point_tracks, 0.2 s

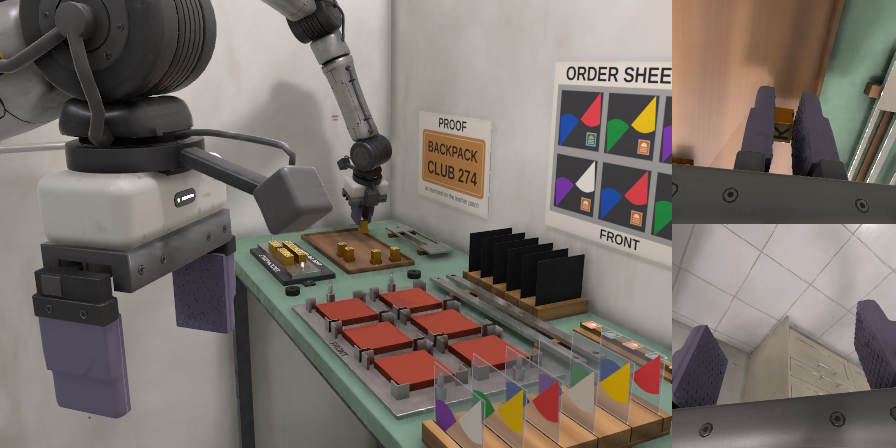R -103 68 367, 2 97 25, -35 24 -91, 94. L 61 -19 1571, -11 83 55, 93 -11 36, 16. Base. Camera 1326, -2 -97 -25
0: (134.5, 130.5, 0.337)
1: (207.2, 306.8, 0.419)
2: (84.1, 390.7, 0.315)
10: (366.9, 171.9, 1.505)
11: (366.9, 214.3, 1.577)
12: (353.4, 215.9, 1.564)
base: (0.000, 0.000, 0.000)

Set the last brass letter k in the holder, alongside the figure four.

0: (134.1, 130.5, 0.337)
1: (206.8, 306.9, 0.418)
2: (83.4, 390.8, 0.315)
10: (351.6, 163.8, 1.483)
11: (349.1, 207.6, 1.552)
12: (341.4, 208.4, 1.544)
